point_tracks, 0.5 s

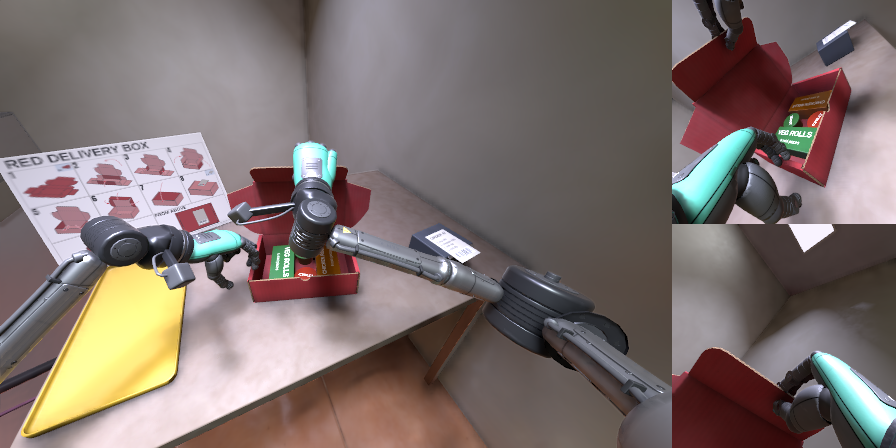R -60 -116 481, -7 -9 99, 0 -100 -9, 0, tips 16 39 124, 24 50 126, 7 51 125, -10 42 56, -22 41 51. L -205 105 481, 6 72 69, -57 59 -57, 44, tips 15 -17 124, 24 -77 125, 6 -76 125, -10 -40 66, -22 -39 60. Base. Head -10 26. Camera 1272, 3 -82 -57
0: (302.7, 158.3, 0.361)
1: (307.0, 173.9, 0.482)
2: (306.9, 164.4, 0.480)
3: (0.016, 0.039, 0.124)
4: (0.024, 0.050, 0.126)
5: (0.007, 0.051, 0.125)
6: (-0.010, 0.042, 0.056)
7: (-0.022, 0.041, 0.051)
10: (215.3, 233.5, 0.398)
11: (226.8, 283.4, 0.462)
12: (251.1, 261.8, 0.499)
13: (0.015, -0.017, 0.124)
14: (0.024, -0.077, 0.125)
15: (0.006, -0.076, 0.125)
16: (-0.010, -0.040, 0.066)
17: (-0.022, -0.039, 0.060)
base: (0.000, 0.000, 0.000)
head: (-0.178, 0.448)

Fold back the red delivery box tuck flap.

0: (302.9, 198.8, 0.375)
1: (307.2, 190.0, 0.491)
2: (307.0, 180.6, 0.484)
3: (0.021, 0.077, 0.102)
4: (0.017, 0.030, 0.115)
5: (0.004, 0.034, 0.114)
10: (219.0, 237.8, 0.410)
11: (227.1, 288.3, 0.469)
12: (253.3, 265.6, 0.510)
14: (0.024, -0.076, 0.125)
15: (0.006, -0.087, 0.129)
17: (-0.021, -0.039, 0.060)
head: (-0.175, 0.450)
